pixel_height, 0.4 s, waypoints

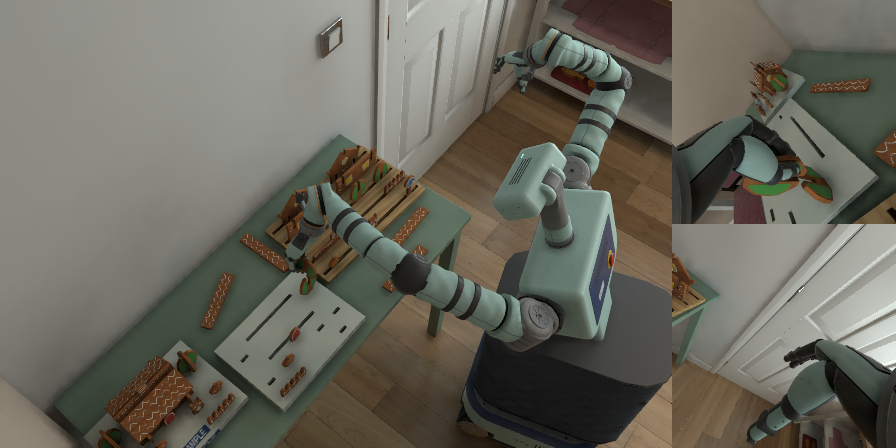R 422 1352 1360, 0 100 0, -59 0 80, 81, tips 13 -10 103, 18 89 104, 3 90 105. L -151 1500 880, 3 100 -2, 65 0 76, 4, tips 13 -30 105, 17 -47 105, 3 -46 105. Base. Camera 1647, -3 83 55, 100 4 0

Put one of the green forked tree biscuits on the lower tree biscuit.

R508079294 L297262144490507483496t500491498i500504498m500504498 B500500500
